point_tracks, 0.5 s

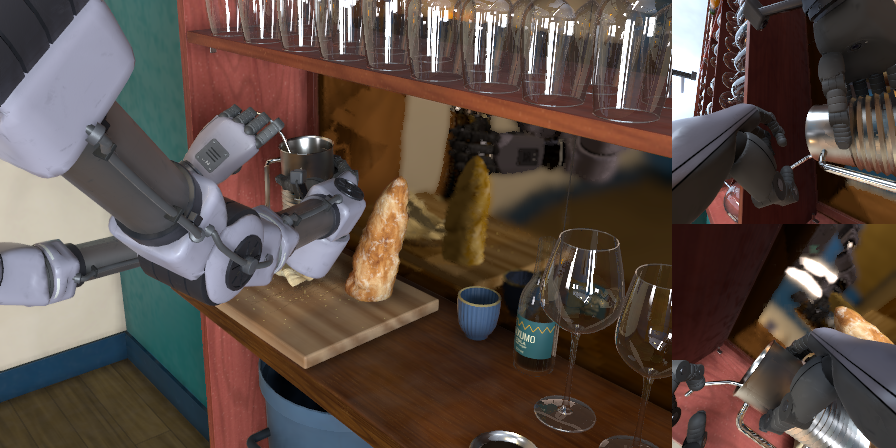R -43 -81 1176, -52 -34 78, 85 -28 45, 81, tips 16 0 125, 25 97 127, 5 96 126, -15 95 122, -38 92 108. L -110 -148 1146, 40 -49 77, -62 47 63, 16, tips 15 -25 108, 23 -68 109, 5 -43 74, -11 -40 66, -27 -37 60. Base. Camera 1486, 0 -93 -37
0: (348.1, 195.2, 1.082)
1: (279.8, 180.2, 1.154)
2: (334.9, 164.5, 1.199)
3: (0.016, 0.000, 0.125)
4: (0.025, 0.097, 0.127)
5: (0.005, 0.096, 0.126)
6: (-0.015, 0.095, 0.122)
7: (-0.038, 0.092, 0.108)
10: (223.9, 160.5, 1.054)
11: (257.6, 134.1, 1.158)
12: (270.6, 121.2, 1.135)
13: (0.015, -0.025, 0.108)
14: (0.023, -0.068, 0.109)
15: (0.005, -0.043, 0.074)
16: (-0.011, -0.040, 0.066)
17: (-0.027, -0.037, 0.060)
base: (0.000, 0.000, 0.000)

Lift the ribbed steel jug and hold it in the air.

0: (348.3, 194.6, 1.082)
1: (284.3, 178.4, 1.157)
2: (331.1, 165.0, 1.196)
3: (0.017, 0.033, 0.123)
4: (0.025, 0.083, 0.129)
5: (0.005, 0.086, 0.125)
6: (-0.014, 0.090, 0.123)
7: (-0.039, 0.090, 0.109)
10: (229.5, 155.5, 1.067)
11: (262.4, 130.7, 1.171)
12: (275.6, 117.8, 1.149)
13: (0.015, -0.024, 0.109)
14: (0.023, -0.068, 0.110)
15: (0.005, -0.044, 0.075)
16: (-0.011, -0.040, 0.065)
17: (-0.027, -0.037, 0.059)
